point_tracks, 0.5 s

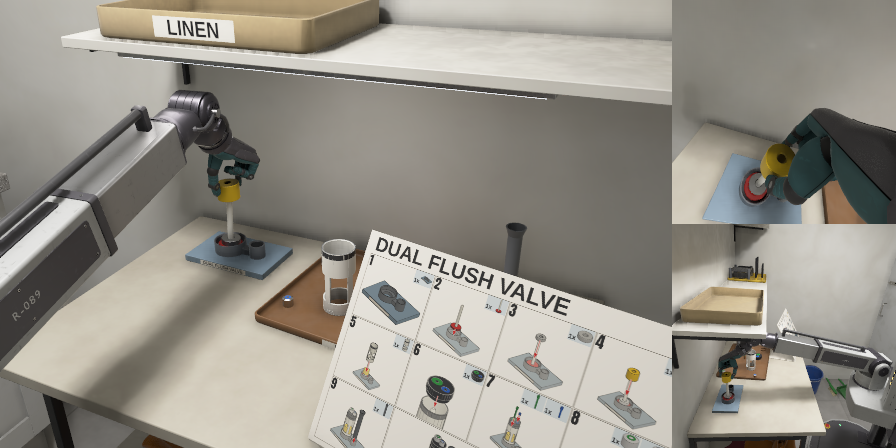R -214 -79 1288, -17 80 58, 64 -35 68, 20, tips 15 17 122, 15 72 123, 7 33 70, -8 29 65, -17 31 57. Base. Camera 661, -1 -90 -44
0: (232.8, 131.1, 1.219)
1: (220.6, 187.0, 1.275)
2: (235.8, 180.7, 1.302)
3: (0.015, 0.017, 0.122)
4: (0.015, 0.072, 0.123)
5: (0.007, 0.033, 0.070)
6: (-0.008, 0.029, 0.065)
7: (-0.017, 0.031, 0.057)
base: (0.000, 0.000, 0.000)

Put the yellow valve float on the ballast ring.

0: (240.3, 150.1, 1.225)
1: (224.8, 199.2, 1.293)
2: (234.0, 195.2, 1.310)
3: (0.016, 0.031, 0.120)
4: (0.017, 0.059, 0.121)
6: (-0.009, 0.029, 0.063)
7: (-0.017, 0.031, 0.058)
